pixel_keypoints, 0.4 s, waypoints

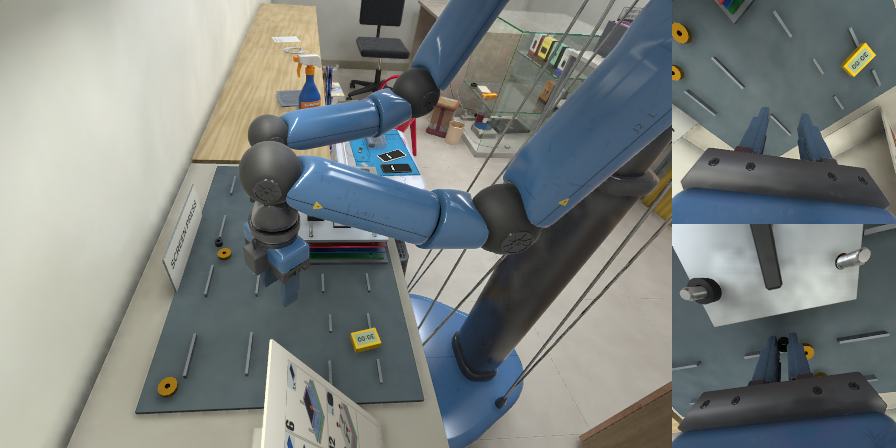R -137 4 782, -7 74 67, 6 68 -73, 15. L -92 103 568, -6 74 68, 68 52 -51, 42. Base. Camera 593, 6 -73 -68

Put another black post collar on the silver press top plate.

R457409402458475411458488415 L439514500 B500500500
